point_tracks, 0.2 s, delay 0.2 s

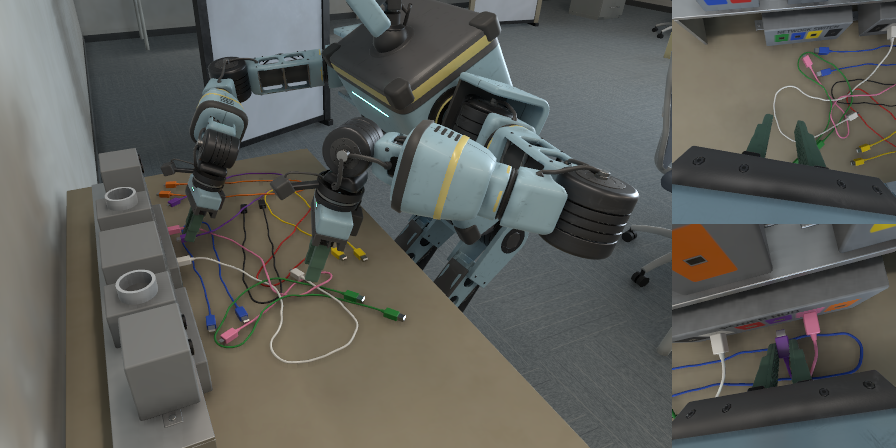R -326 21 1165, -39 86 33, -40 -48 78, 16. L -36 65 816, -29 82 50, -6 -54 84, 32. Base. Camera 680, 0 -85 -53
0: (205.1, 185.0, 1.125)
1: (189.9, 236.6, 1.151)
2: (187.0, 228.6, 1.179)
10: (334.2, 200.0, 0.756)
11: (311.6, 254.8, 0.838)
12: (312.3, 274.9, 0.794)
base: (0.000, 0.000, 0.000)

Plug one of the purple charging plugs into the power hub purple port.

0: (201.2, 184.9, 1.123)
1: (185.8, 235.7, 1.152)
2: (183.6, 229.6, 1.174)
10: (334.3, 200.0, 0.756)
11: (311.6, 254.8, 0.838)
12: (312.3, 274.9, 0.794)
